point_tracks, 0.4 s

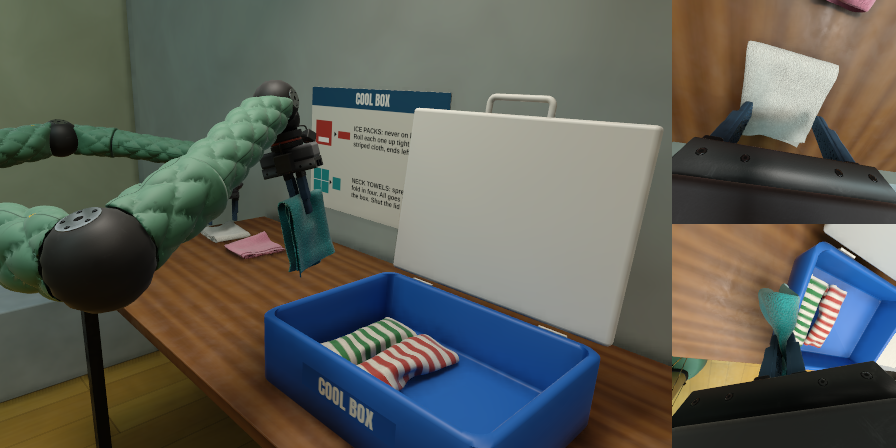R -64 -31 995, 24 95 18, 93 -18 -32, 8. L -392 -17 1737, -3 96 27, -77 15 -62, 84. Camera 525, 3 -96 -27
0: (286.7, 147.8, 0.973)
1: (296.1, 208.5, 0.999)
2: (308.9, 205.9, 0.991)
10: (220.3, 184.0, 1.704)
11: (207.6, 220.4, 1.704)
12: (234.9, 216.0, 1.769)

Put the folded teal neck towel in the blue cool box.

0: (331.1, 153.5, 0.934)
1: (342.1, 216.7, 0.954)
2: (354.0, 214.2, 0.942)
10: (220.4, 184.0, 1.704)
11: (207.6, 220.4, 1.704)
12: (234.9, 216.0, 1.769)
